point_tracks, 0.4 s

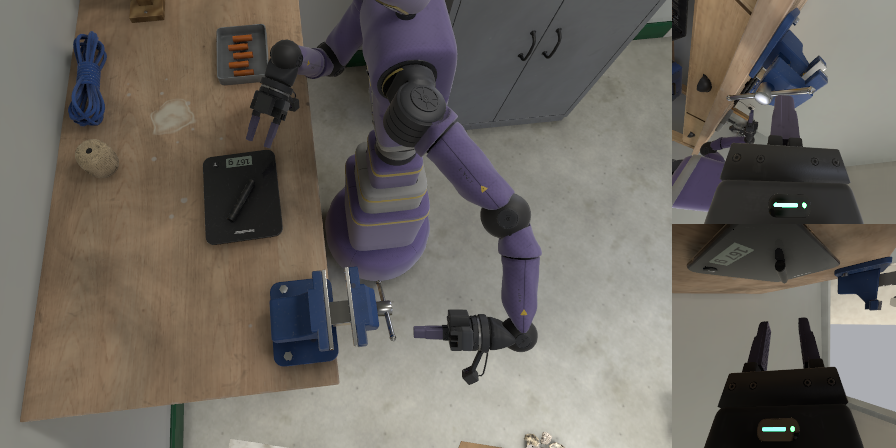R -164 -183 898, -35 92 18, 92 38 -15, 32. L 160 206 798, -99 2 16, -15 20 -97, 0. Camera 1761, -1 -36 -93
0: (276.6, 82.8, 0.876)
1: (247.8, 133.4, 0.902)
2: (269.4, 141.8, 0.894)
10: (484.6, 332.3, 0.778)
11: (419.1, 333.5, 0.788)
12: (418.6, 328.8, 0.807)

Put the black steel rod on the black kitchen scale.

done
